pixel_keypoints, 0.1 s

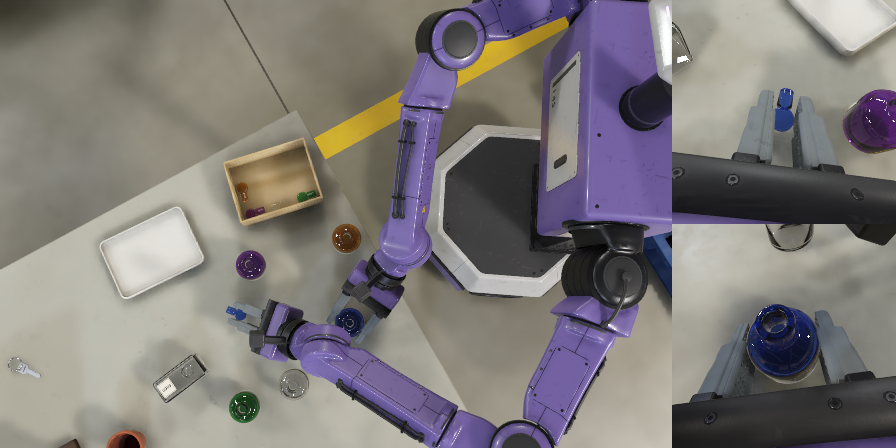R 22 186 1227, -46 74 49, -83 -56 7, 53. L -176 167 1221, -77 -21 61, 33 -94 10, 20. Camera 1265, -1 -13 -99

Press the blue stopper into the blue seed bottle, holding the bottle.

R543581500525664500496634500 L457671479413628480410644485
